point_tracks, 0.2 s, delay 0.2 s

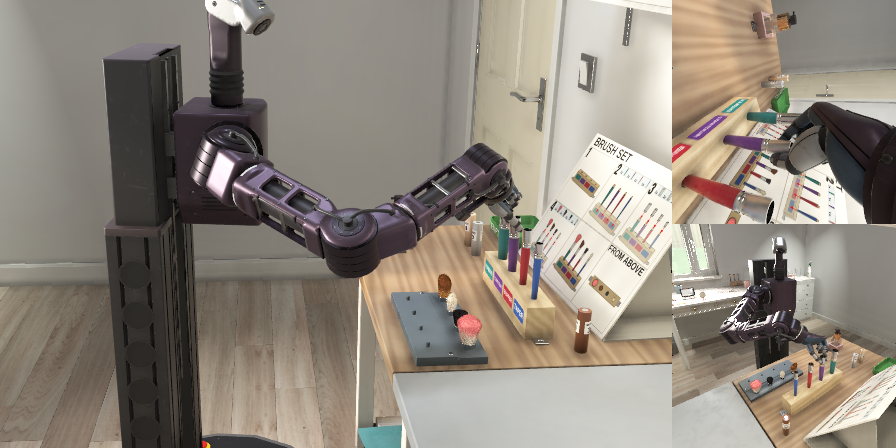R 328 1 1524, 63 69 37, -16 -35 92, 6, tips 11 26 104, 13 50 105, 6 38 54, -8 35 48, -18 35 44. Base. Camera 637, 1 -95 -32
0: (476.8, 177.4, 1.480)
1: (516.4, 226.1, 1.513)
2: (511.4, 221.2, 1.536)
3: (0.011, 0.026, 0.104)
4: (0.013, 0.050, 0.105)
5: (0.006, 0.038, 0.054)
6: (-0.008, 0.035, 0.048)
7: (-0.018, 0.035, 0.044)
base: (0.000, 0.000, 0.000)

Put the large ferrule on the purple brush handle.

0: (476.7, 180.5, 1.482)
1: (515.6, 228.7, 1.517)
2: (511.7, 224.8, 1.535)
3: (0.016, 0.052, 0.093)
4: (0.018, 0.027, 0.093)
6: (-0.008, 0.036, 0.047)
7: (-0.018, 0.035, 0.043)
